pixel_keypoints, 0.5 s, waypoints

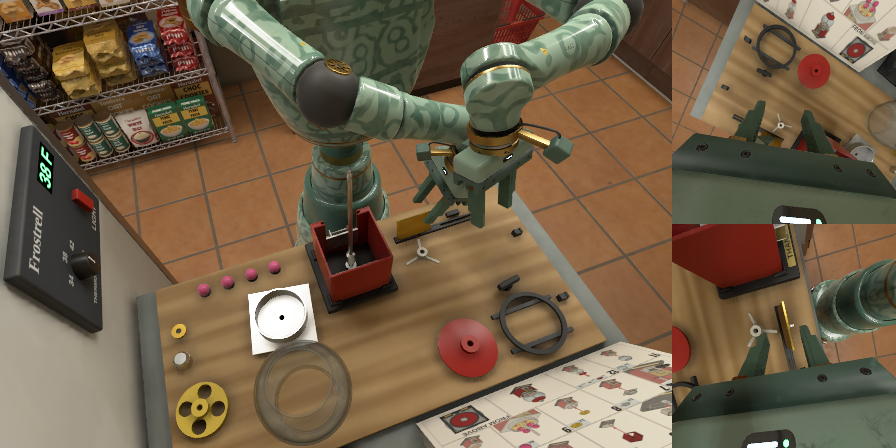R 182 -33 839, -37 61 71, -30 -80 52, 43. L 243 -23 642, 22 73 65, -80 51 -30, 51. Base. Camera 792, -4 -55 -84

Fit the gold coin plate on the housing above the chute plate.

R613435538589512533575477532 L655379500 B500500500
